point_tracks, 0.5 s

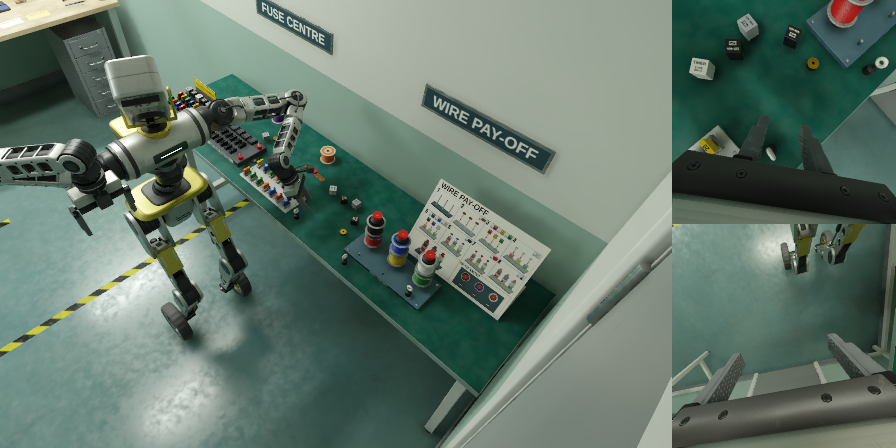R -580 -15 1126, -4 64 76, 71 -52 48, 110. L -109 -82 1644, 43 63 65, -15 76 -64, 40. Base. Camera 1315, 4 -64 -77
0: (91.9, 184.0, 1.034)
1: (84.9, 230.6, 1.095)
2: (133.2, 204.6, 1.157)
10: (290.3, 179.0, 1.566)
11: (304.5, 207.1, 1.625)
12: (307.6, 195.6, 1.663)
base: (0.000, 0.000, 0.000)

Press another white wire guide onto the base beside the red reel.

0: (92.2, 184.4, 1.034)
1: (85.2, 230.9, 1.095)
2: (133.4, 204.9, 1.157)
10: (290.5, 179.2, 1.566)
11: (304.7, 207.3, 1.625)
12: (307.7, 195.7, 1.663)
base: (-0.062, 0.000, 0.001)
